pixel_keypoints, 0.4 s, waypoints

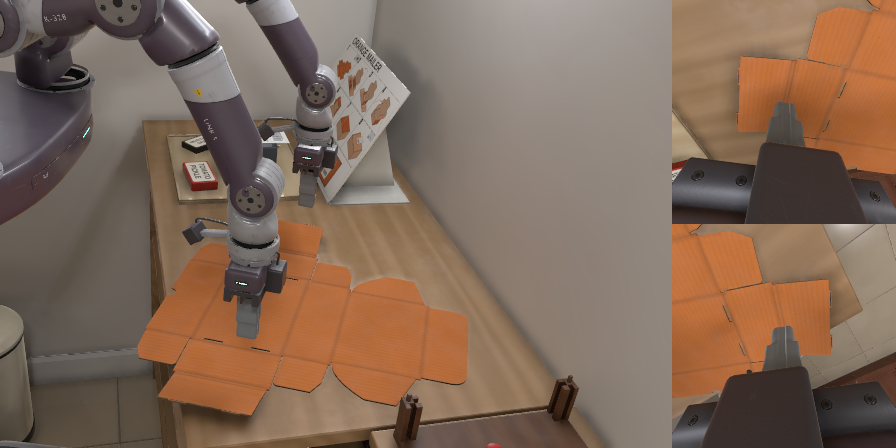R -125 147 1073, -11 86 49, -17 47 -87, 0. L -55 -46 1428, -11 86 49, -17 47 -86, 0. Base. Camera 788, 11 -86 -49

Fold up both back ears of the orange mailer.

R455621530450714529448727529 L503437519496523518497516518 B500500500
